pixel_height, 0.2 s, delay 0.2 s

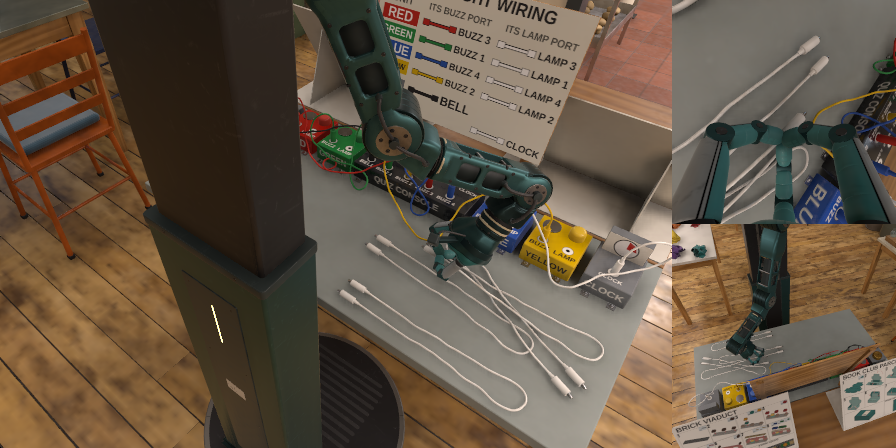R 212 752 669, -38 83 41, 36 -28 89, 1, tips 0 -10 137, 5 3 135, -9 5 137. Base. Camera 781, 0 70 71, 100 -1 0

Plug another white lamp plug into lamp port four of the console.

R441246043502487490499t500513490i487493489m516491486 B500500500
